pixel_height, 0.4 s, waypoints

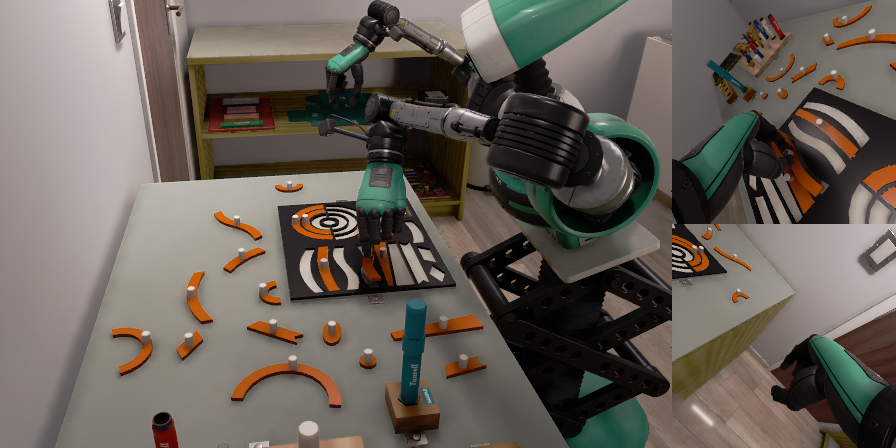R 20 435 1393, 0 100 0, -92 0 -39, 15, tips 15 25 124, 15 68 125, 6 44 74, -9 40 65, -21 39 59. L 55 505 841, 0 100 0, 17 0 99, 0, tips 15 -37 124, 16 -58 125, 7 -44 65, -10 -42 58, -22 -41 52. Base. Camera 550, 0 48 88, 100 0 0

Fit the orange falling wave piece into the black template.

R343101115500500500501t500500500i500500500m500500500r500499500l500500500 L368248039500500499501t501492498i501508498m500500500r500500500l500500501 B500500500
